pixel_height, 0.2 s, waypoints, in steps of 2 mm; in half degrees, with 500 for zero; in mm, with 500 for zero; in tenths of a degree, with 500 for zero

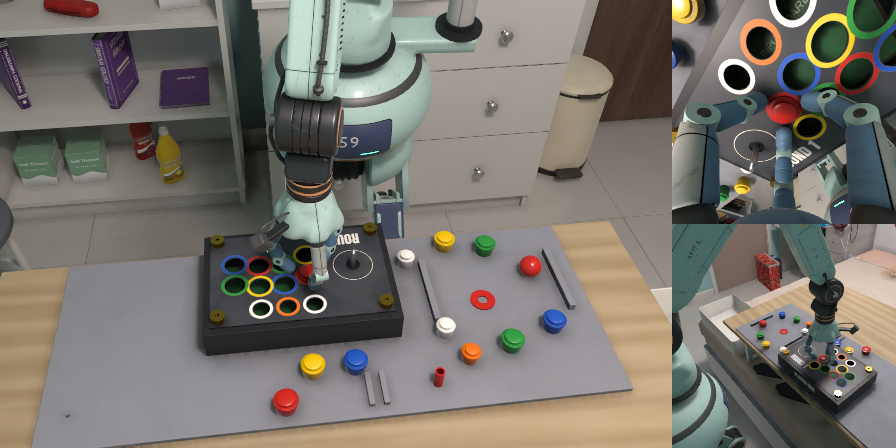R -35 725 649, -3 100 -2, -32 1 95, 39, tips 0 -27 147, 24 14 147, -24 13 146. Base. Camera 1583, 0 70 71, 100 -1 0

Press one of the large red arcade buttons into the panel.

R307266429500500500505t500498500i501501500m498502500
